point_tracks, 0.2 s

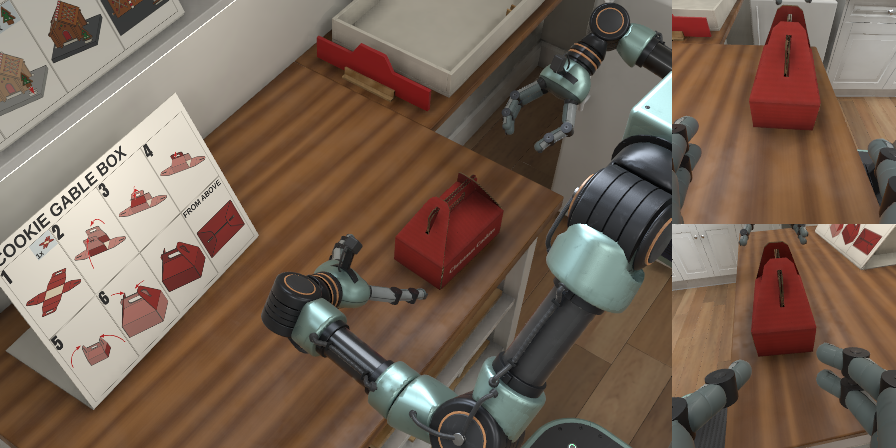R 331 -157 1795, -61 79 -1, -71 -54 46, 50, tips 0 -34 146, 12 33 147, -12 33 147. L 70 72 1627, 57 -17 81, 76 50 -42, 126, tips 0 75 145, 12 -74 147, -12 -74 147. Base. Camera 2280, 0 -65 -76
0: (567.1, 78.3, 1.796)
1: (541.4, 143.1, 1.779)
2: (509.4, 123.0, 1.811)
3: (0.000, -0.034, 0.146)
4: (0.012, 0.033, 0.147)
5: (-0.012, 0.033, 0.147)
10: (336.6, 285.6, 1.530)
11: (416.3, 293.2, 1.596)
12: (344.5, 245.2, 1.658)
13: (0.000, 0.075, 0.145)
14: (0.012, -0.074, 0.147)
15: (-0.012, -0.074, 0.147)
base: (0.000, 0.000, 0.000)

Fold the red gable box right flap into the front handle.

done
